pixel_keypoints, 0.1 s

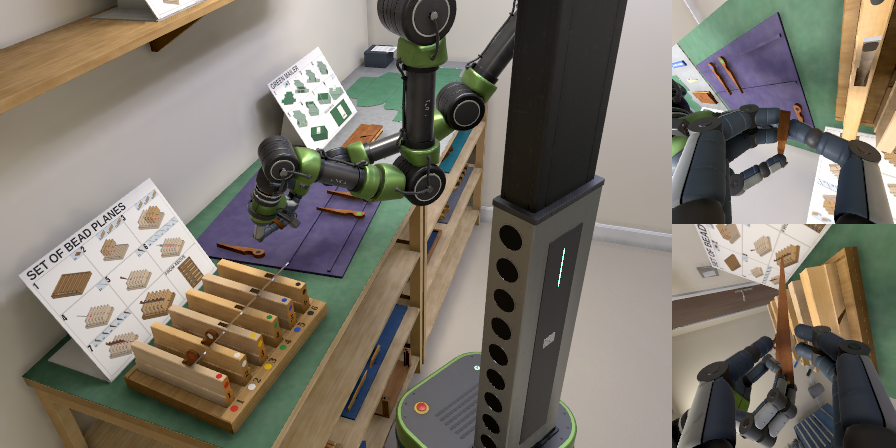R -166 -23 1414, -61 76 -23, 44 57 69, 24, tips 0 -21 145, 12 20 147, -12 20 147. L -134 4 1380, 12 36 92, -64 74 -21, 3, tips 0 10 128, 12 -10 130, -12 -10 130. Base. Camera 972, -8 -83 -55

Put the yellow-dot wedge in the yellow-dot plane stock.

R462427501425473499437491503t500499500i500500500m500500500 L430472499439506499444498498t500489493i500510495m500509495 B500500500
